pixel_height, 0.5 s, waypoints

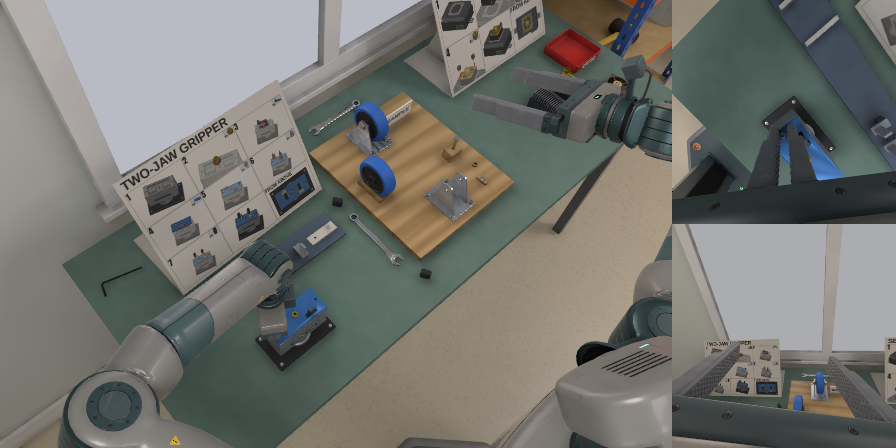R 300 697 703, -75 30 59, 66 24 71, 128. L -76 1099 441, 0 100 0, -18 0 98, 12. Base. Camera 1212, 4 85 53, 100 -4 0

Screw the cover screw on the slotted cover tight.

R501087515500500500500 L272328114500490500488 B500500500
